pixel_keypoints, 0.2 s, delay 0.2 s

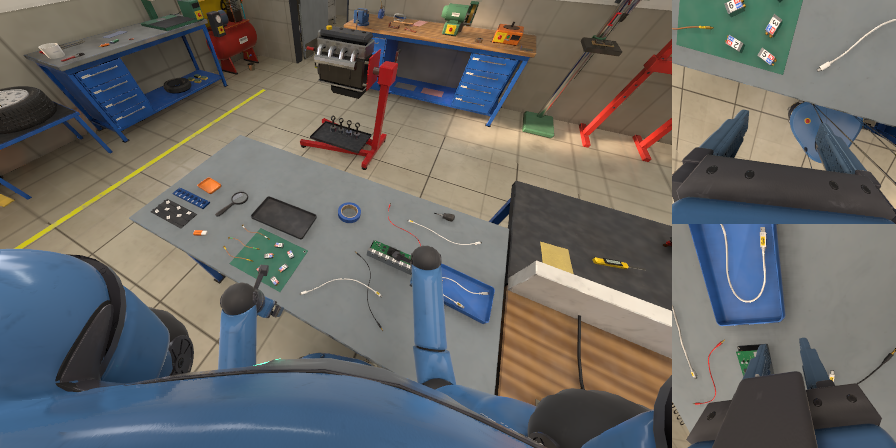R 298 206 798, 24 49 84, -43 83 -36, 44. L -225 258 718, -2 38 92, 92 37 -13, 94. Base. Camera 873, 0 -59 -81

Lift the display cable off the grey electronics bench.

R559565525558568527551592526 L418615500 B500500500
